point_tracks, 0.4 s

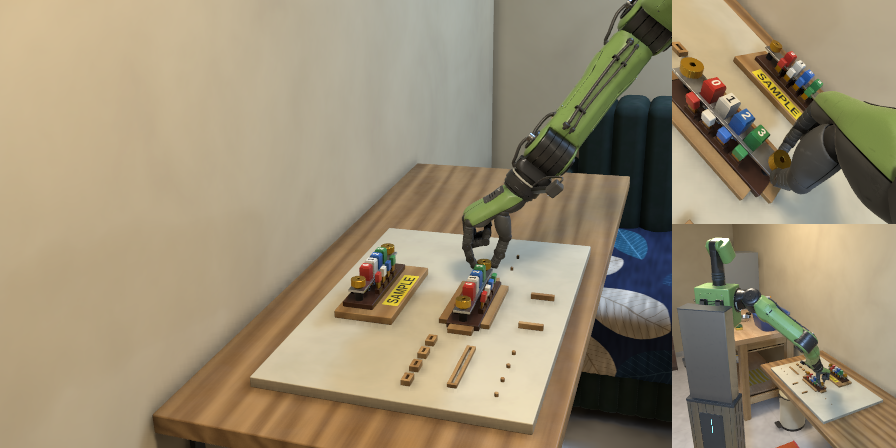R 263 66 1543, 2 93 36, -100 0 7, 9, tips 13 29 125, 16 64 126, 6 43 66, -10 41 59. Base. Camera 1491, -5 -94 -34
0: (485.8, 196.4, 1.499)
1: (491.3, 260.2, 1.542)
2: (474.8, 260.1, 1.544)
3: (0.013, 0.029, 0.125)
4: (0.016, 0.064, 0.126)
5: (0.006, 0.043, 0.066)
6: (-0.010, 0.041, 0.059)
base: (0.000, 0.000, 0.000)

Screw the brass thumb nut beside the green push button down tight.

0: (487.6, 195.1, 1.501)
1: (486.5, 261.1, 1.535)
2: (478.0, 257.6, 1.549)
3: (0.018, 0.043, 0.120)
4: (0.017, 0.054, 0.122)
5: (0.006, 0.045, 0.063)
6: (-0.010, 0.042, 0.056)
